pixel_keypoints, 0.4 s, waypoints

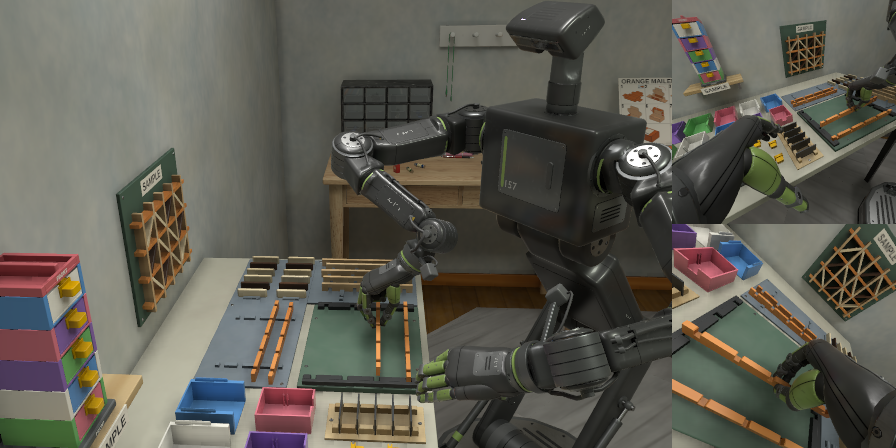R 88 200 1288, -3 91 42, -100 -6 6, 2, tips 15 38 124, 24 55 126, 7 55 125, -10 35 63, -21 41 52. L 192 243 931, -2 58 82, 97 21 -13, 96, tips 15 12 123, 21 -106 124, 4 -106 125, -13 -107 122, -28 -104 102. Base. Camera 731, -2 -92 -38

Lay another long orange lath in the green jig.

R542571503544646503536646503t502521491i498489495m499489495r500500500l500500500 L641690500 B500500500
